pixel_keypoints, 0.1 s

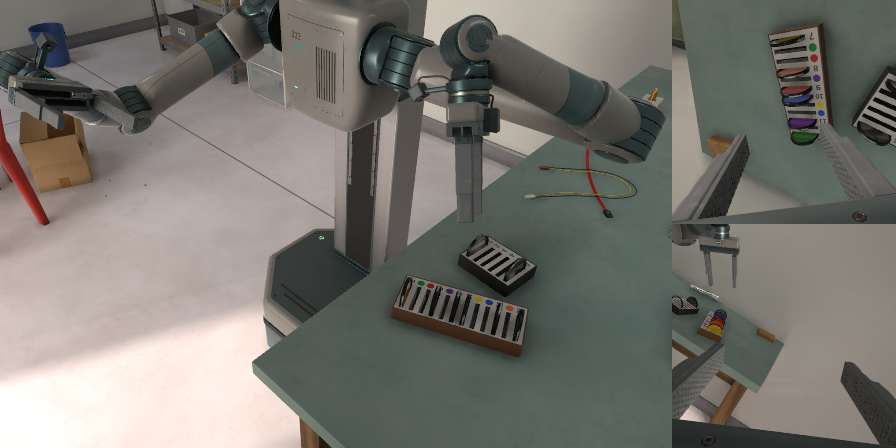R -412 -178 887, 80 43 -43, -53 15 -84, 128. L 215 -21 823, 5 99 14, 40 -15 91, 78. Camera 691, 1 -79 -62

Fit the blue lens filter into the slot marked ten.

done
